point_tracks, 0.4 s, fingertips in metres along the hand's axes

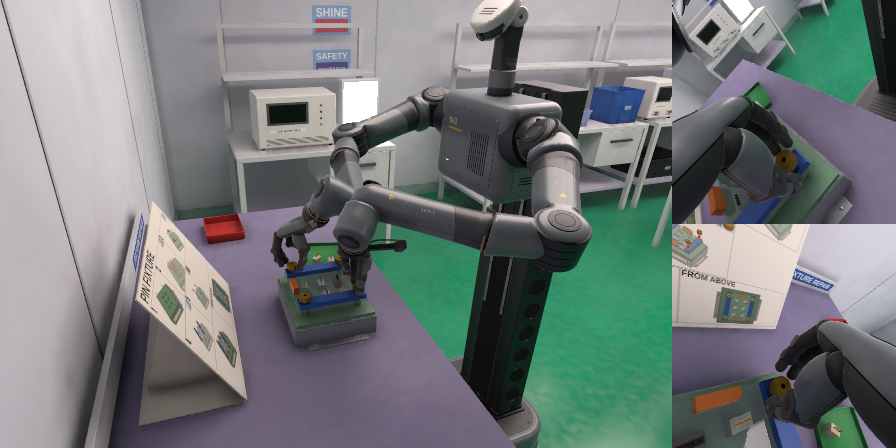R -109 94 1099, -1 90 44, -88 -21 42, 32, tips 17 23 123, 26 71 124, 6 71 124, -13 40 67. L 53 137 1018, -1 91 42, -1 42 -91, 33, tips 17 -22 124, 26 -71 124, 6 -71 125, -13 -40 67. Camera 1521, 0 -90 -43
0: (288.7, 217.1, 1.047)
1: (299.5, 264.2, 1.088)
2: (281.6, 258.8, 1.110)
3 thumb: (0.017, 0.023, 0.123)
4 index: (0.026, 0.071, 0.124)
5 middle: (0.006, 0.071, 0.124)
6 ring: (-0.013, 0.040, 0.067)
10: (360.0, 236.1, 0.968)
11: (358.8, 289.8, 0.994)
12: (357.9, 277.2, 1.042)
13 thumb: (0.017, -0.022, 0.124)
14 index: (0.026, -0.071, 0.124)
15 middle: (0.006, -0.071, 0.125)
16 ring: (-0.013, -0.040, 0.067)

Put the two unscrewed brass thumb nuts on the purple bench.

0: (288.8, 216.8, 1.048)
1: (299.5, 263.7, 1.090)
2: (281.7, 258.5, 1.112)
3 thumb: (0.017, 0.022, 0.123)
5 middle: (0.006, 0.072, 0.124)
10: (359.3, 235.0, 0.969)
11: (353.5, 288.2, 0.997)
12: (362.4, 277.1, 1.040)
13 thumb: (0.017, -0.023, 0.123)
14 index: (0.026, -0.072, 0.125)
